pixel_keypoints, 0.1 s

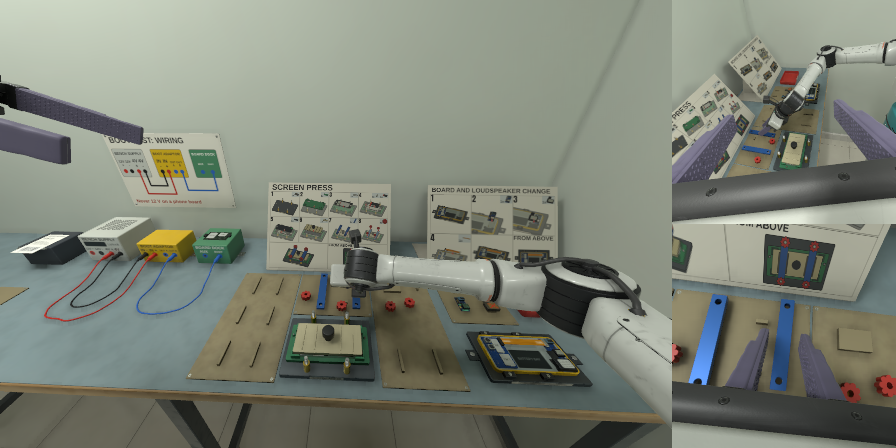R 60 177 654, 4 37 93, 100 3 -6, 40. L -267 -97 254, 89 22 39, 27 43 -86, 128. Base. Camera 507, 0 -88 -48

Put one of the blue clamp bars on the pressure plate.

R521580507509588506529589506 L117298500 B500500500
